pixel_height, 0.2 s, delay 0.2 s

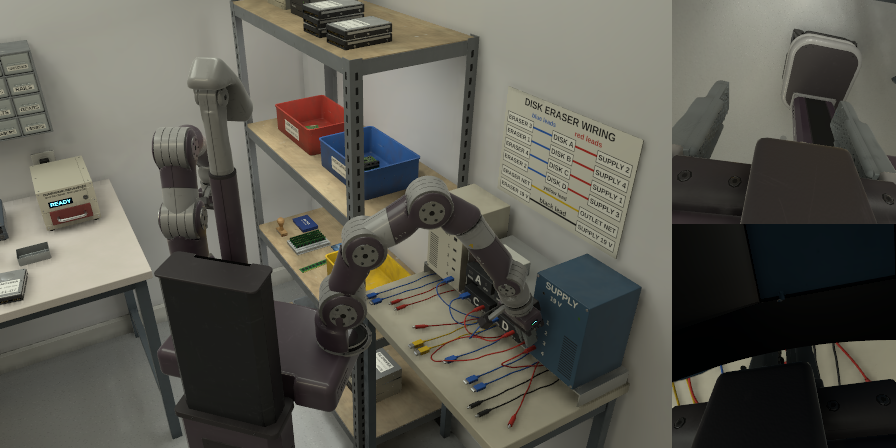R 429 1025 1158, 33 93 17, 46 0 -89, 10. L -358 897 1504, 0 100 0, 95 0 -31, 94. Base. Camera 1138, -2 51 86, 100 4 0

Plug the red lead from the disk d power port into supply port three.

R533334114502500496490 L219228242 B500500500
